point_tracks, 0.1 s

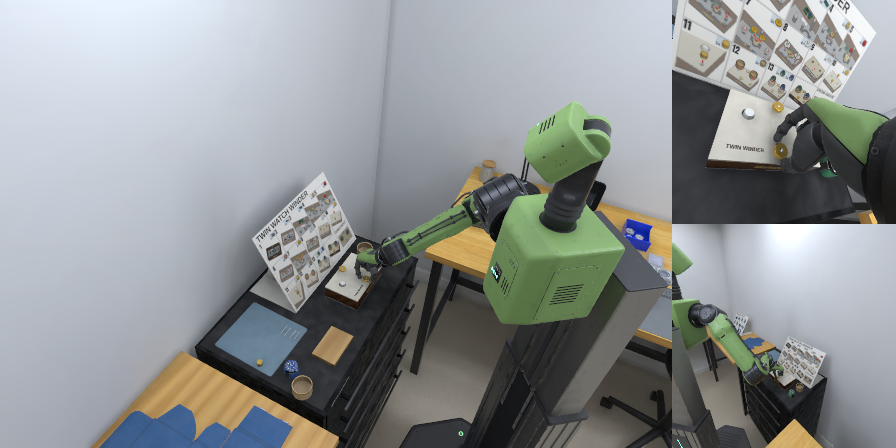R 102 179 1626, -1 75 66, -61 -53 59, 11, tips 1 28 124, 28 63 126, 7 44 69, -10 42 61. Base. Camera 2147, 2 -76 -66
0: (367.1, 250.6, 1.546)
1: (368.0, 278.6, 1.617)
2: (362.2, 273.2, 1.635)
3: (0.001, 0.028, 0.124)
4: (0.028, 0.063, 0.126)
5: (0.007, 0.044, 0.069)
6: (-0.010, 0.042, 0.061)
base: (0.000, 0.000, 0.000)

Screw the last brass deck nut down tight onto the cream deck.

0: (367.0, 250.5, 1.546)
1: (367.0, 277.6, 1.620)
2: (363.2, 274.1, 1.632)
3: (0.004, 0.038, 0.123)
4: (0.027, 0.054, 0.125)
